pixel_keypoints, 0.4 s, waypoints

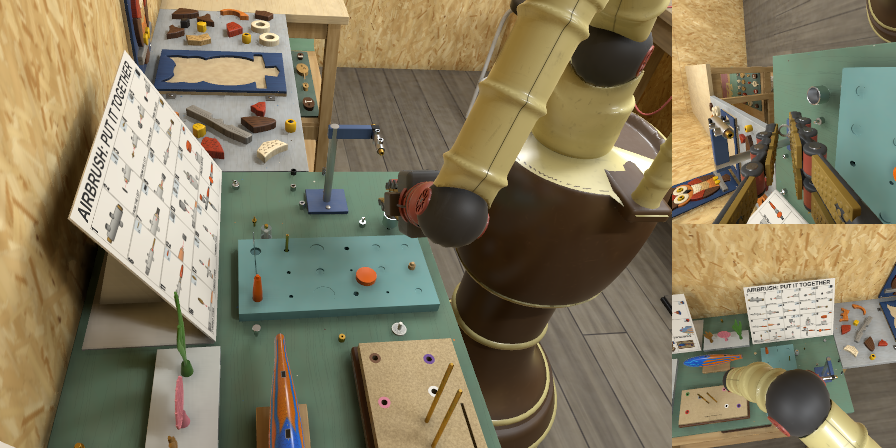R 97 -50 913, -15 -14 98, 3 99 14, 13. Base. Camera 713, 10 -73 -68

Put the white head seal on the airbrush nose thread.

R567479512550414487549436498
